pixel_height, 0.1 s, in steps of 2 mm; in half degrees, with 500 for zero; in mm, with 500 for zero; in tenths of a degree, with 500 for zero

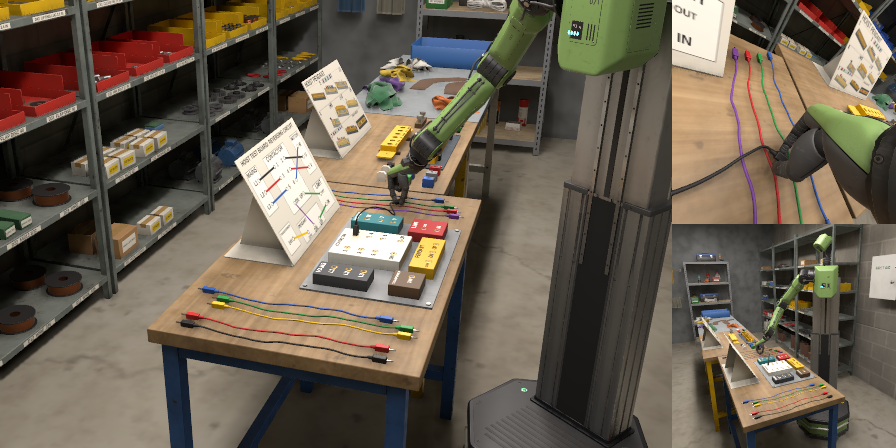R 200 859 2187, 3 100 -1, -59 2 81, 6, tips 16 32 125, 15 62 126, 6 44 74, -10 41 66. Base. Camera 1676, 0 40 92, 100 -1 0

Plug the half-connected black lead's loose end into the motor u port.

R397199408500500500501t499500500i500500500m500500500r500500500 B500500500
